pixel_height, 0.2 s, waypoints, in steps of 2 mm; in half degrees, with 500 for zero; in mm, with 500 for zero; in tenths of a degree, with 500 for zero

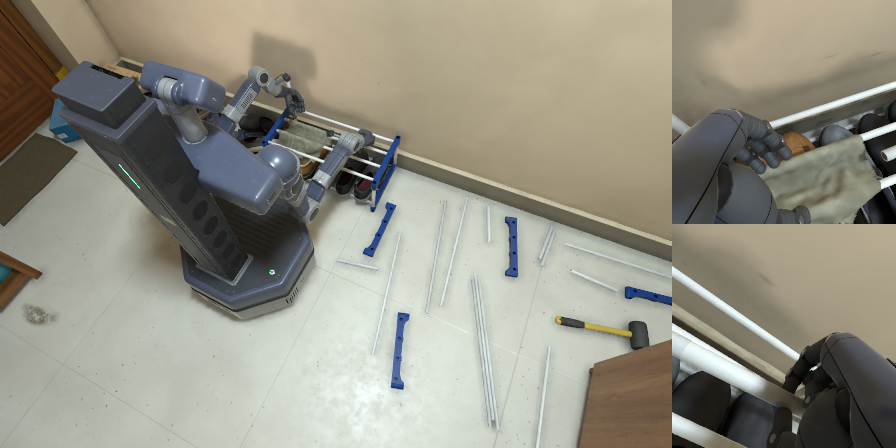R 44 1331 1098, 7 99 12, 47 -14 87, 2, tips 17 34 106, 19 57 107, 6 45 63, -10 43 56, -22 42 51. L -228 1244 1230, 31 84 -45, -42 -30 -86, 46, tips 15 -16 125, 21 -77 126, 4 -77 125, -13 -78 122, -28 -80 109. Base. Camera 1586, -5 88 48, 100 5 0

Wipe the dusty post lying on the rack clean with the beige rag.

R366149125485503499498t503518491i504481488m500500500r500500500l500500500 L297111171500500500499t500500500i500500500m500501500r500500500l501500500 B500500500
